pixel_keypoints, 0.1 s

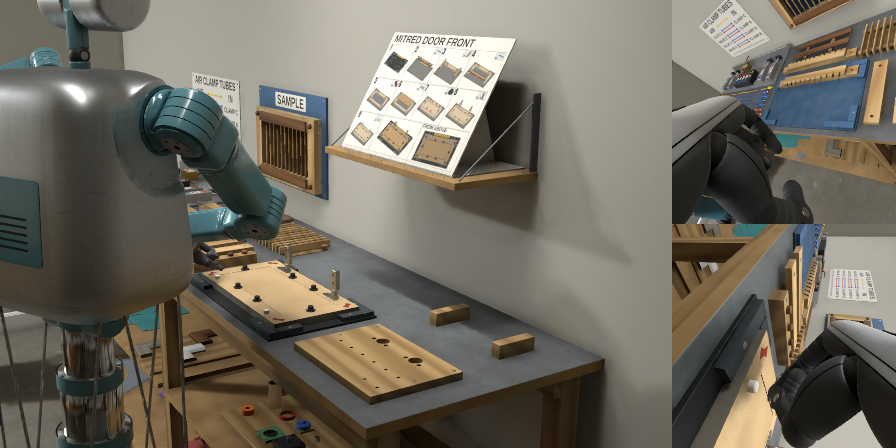R -278 102 2056, 68 56 47, -34 -32 88, 0, tips 23 46 82, 17 51 126, 6 44 77. L -616 -190 2077, 0 97 25, -17 25 -95, 21, tips 16 -22 106, 17 -72 108, 7 -44 74. Base. Camera 656, 0 -97 -25

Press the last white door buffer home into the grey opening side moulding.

R348514502385564500383560500t499499499i500497499m500500497 L242307500241384498251380502t500500500i500500500m500500500 B500500500
